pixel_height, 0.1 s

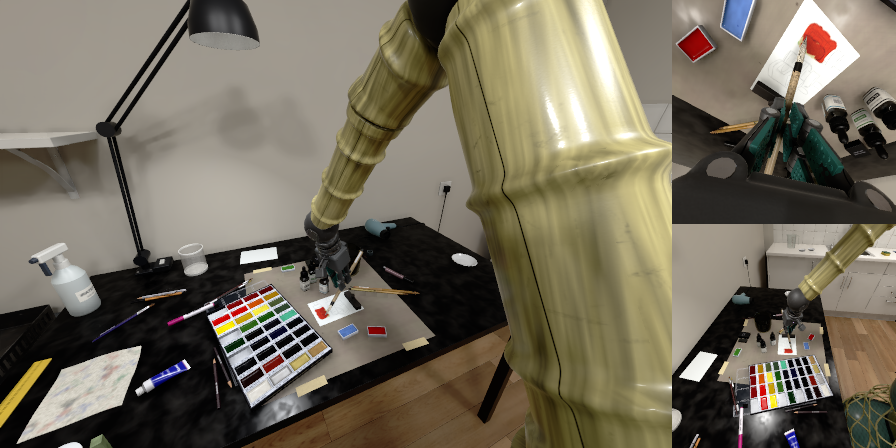R 18 466 603, 23 94 26, -74 0 67, 10. Base. Camera 561, 0 42 91, 100 0 0

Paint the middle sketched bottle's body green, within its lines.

R342281090500500500490 B500500500
